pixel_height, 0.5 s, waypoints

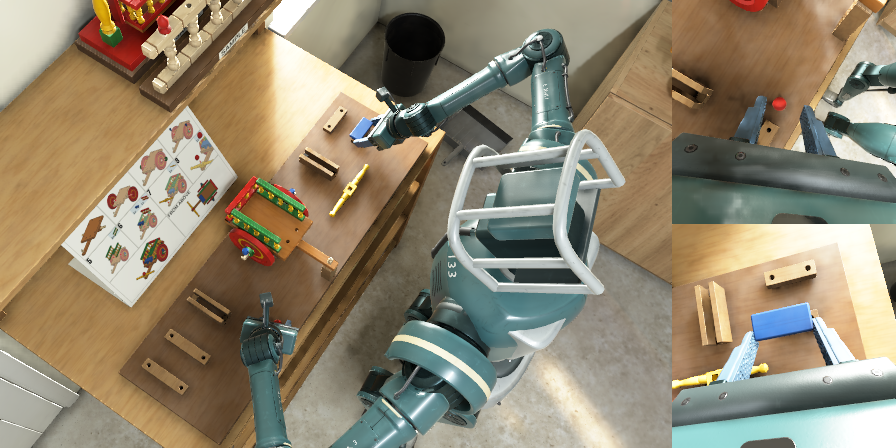R 181 1450 886, -48 82 32, 55 0 84, 67. L -32 1443 386, 11 86 50, 97 0 -22, 42. Base. Camera 1547, 6 92 40, 100 -7 0

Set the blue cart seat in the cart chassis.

R350183150500500500490 L275322104 B500500500
